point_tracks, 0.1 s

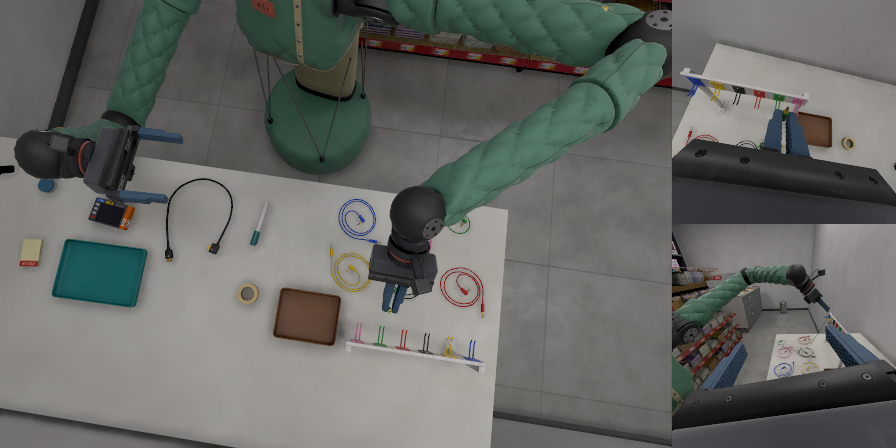R -300 -101 663, 99 10 5, -8 94 -34, 110. L 104 153 706, -12 81 57, -98 -17 3, 7. Camera 1869, -1 -17 -99
0: (97.5, 159.0, 0.657)
1: (174.9, 135.2, 0.685)
2: (157.7, 199.8, 0.641)
10: (404.3, 255.4, 0.637)
11: (382.7, 302.3, 0.707)
12: (397.0, 304.9, 0.706)

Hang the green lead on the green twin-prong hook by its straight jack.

0: (97.6, 159.0, 0.658)
1: (175.0, 135.2, 0.686)
2: (157.8, 199.8, 0.641)
10: (400.7, 258.2, 0.671)
11: (382.2, 303.0, 0.740)
12: (392.1, 304.9, 0.739)
